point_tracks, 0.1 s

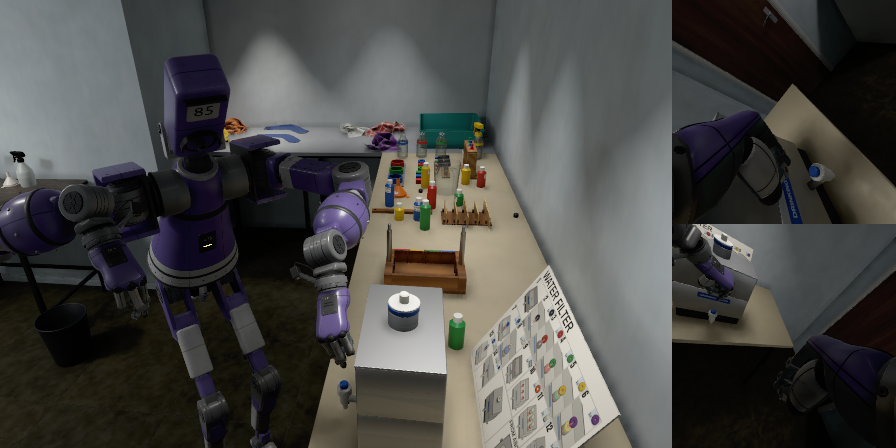R -368 164 880, 4 90 43, 65 30 -69, 0, tips 16 45 118, 22 49 124, 7 46 123, -10 43 57. L 14 268 937, 34 87 35, 16 -43 89, 0, tips 21 -44 80, 16 -55 126, 6 -43 75, -10 -40 66. Base. Camera 818, -4 -90 -43
0: (123.5, 254.9, 0.828)
1: (136.5, 308.6, 0.887)
2: (140.4, 313.2, 0.873)
3: (0.016, 0.045, 0.118)
4: (0.022, 0.049, 0.124)
5: (0.007, 0.046, 0.123)
6: (-0.010, 0.043, 0.057)
10: (320.6, 309.2, 0.894)
11: (342.8, 354.2, 0.946)
12: (341.3, 361.1, 0.928)
13: (0.021, -0.044, 0.080)
14: (0.016, -0.055, 0.126)
15: (0.006, -0.043, 0.075)
16: (-0.010, -0.040, 0.066)
base: (0.000, 0.000, 0.000)

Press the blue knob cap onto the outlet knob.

0: (123.5, 255.2, 0.828)
1: (136.5, 308.8, 0.887)
2: (140.4, 313.5, 0.873)
3: (0.015, 0.046, 0.116)
4: (0.024, 0.046, 0.124)
5: (0.004, 0.045, 0.123)
6: (-0.010, 0.044, 0.055)
10: (321.4, 279.9, 0.879)
11: (343.1, 327.0, 0.932)
12: (341.9, 333.4, 0.914)
14: (0.017, -0.046, 0.124)
15: (0.006, -0.043, 0.074)
